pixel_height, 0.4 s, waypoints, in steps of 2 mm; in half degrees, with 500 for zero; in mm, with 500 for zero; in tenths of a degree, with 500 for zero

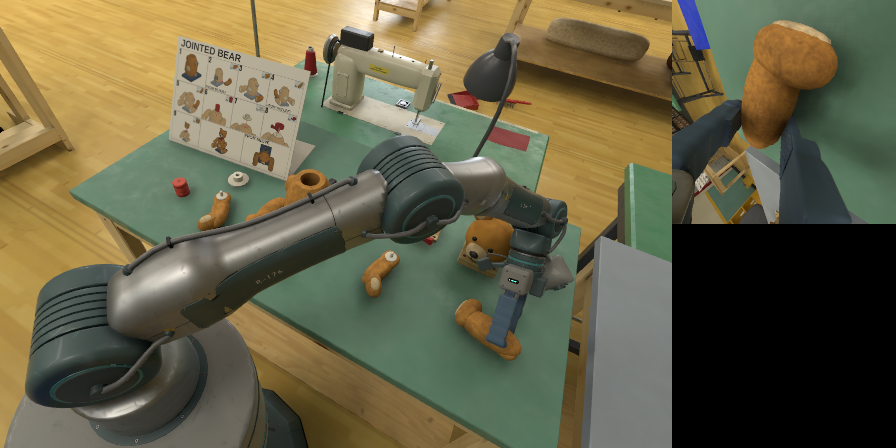R 388 663 299, -13 78 -61, 67 52 52, 49. Base. Camera 1551, 5 75 66, 100 -6 0

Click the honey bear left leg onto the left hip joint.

R504331447500500500491 B500500500
